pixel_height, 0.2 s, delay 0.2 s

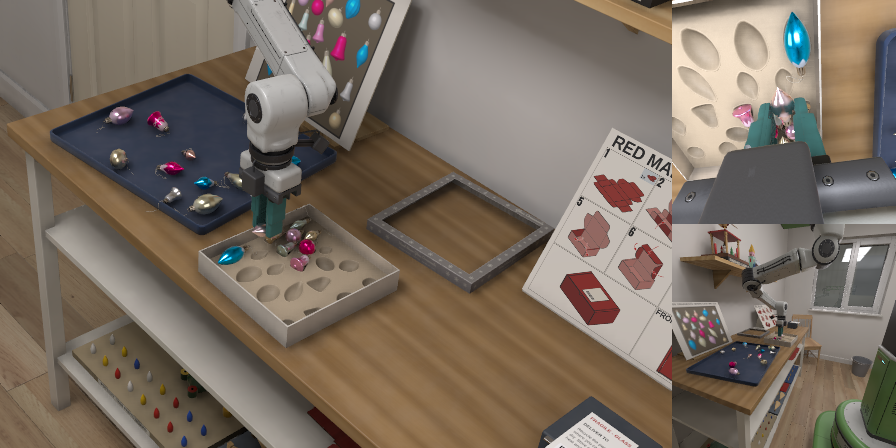R -25 1008 1381, 0 100 0, -69 0 72, 22. Base. Camera 1087, 5 59 81, 100 -9 0

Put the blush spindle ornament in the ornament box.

R264242041500499500498 B500500500
